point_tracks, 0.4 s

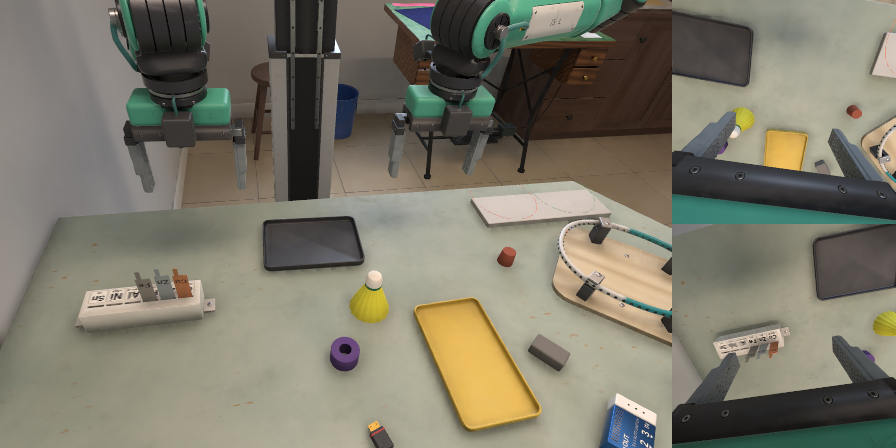R -190 -60 568, -7 74 66, 99 -5 15, 110. L 147 -88 642, -7 74 66, 99 -5 15, 110. Base. Camera 557, 6 -74 -66
0: (178.3, 94.8, 0.489)
1: (143.6, 180.4, 0.558)
2: (243.4, 177.3, 0.578)
10: (450.5, 90.6, 0.562)
11: (470.8, 164.4, 0.652)
12: (389.8, 166.7, 0.632)
base: (0.000, 0.000, 0.000)

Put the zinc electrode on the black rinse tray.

0: (172.5, 97.2, 0.487)
1: (139.1, 182.8, 0.558)
2: (239.2, 179.2, 0.577)
10: (446.5, 91.3, 0.560)
11: (467.9, 165.0, 0.649)
12: (386.4, 167.7, 0.630)
base: (-0.004, 0.015, 0.000)
